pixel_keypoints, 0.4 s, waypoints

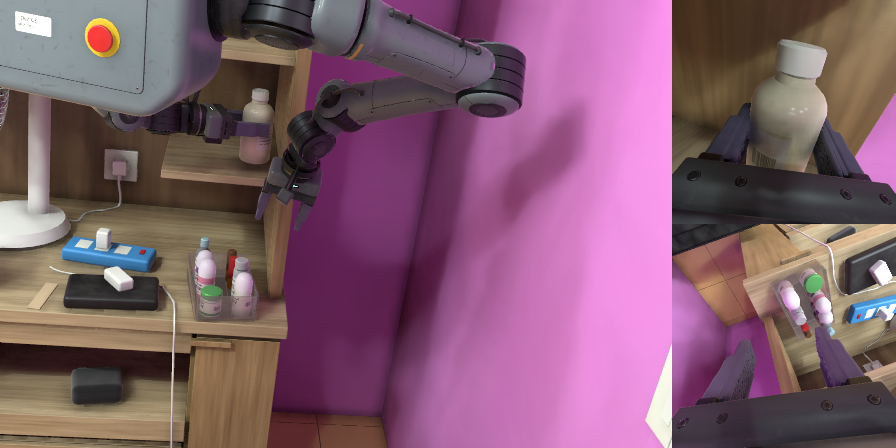R -107 -15 1589, -31 66 68, -95 -28 -16, 66. L -167 -214 1793, 91 4 41, 36 41 -84, 64. Base. Camera 1560, 14 -91 -39

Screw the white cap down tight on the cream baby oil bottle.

R461421500 L370344510428360512419344508 B500500500
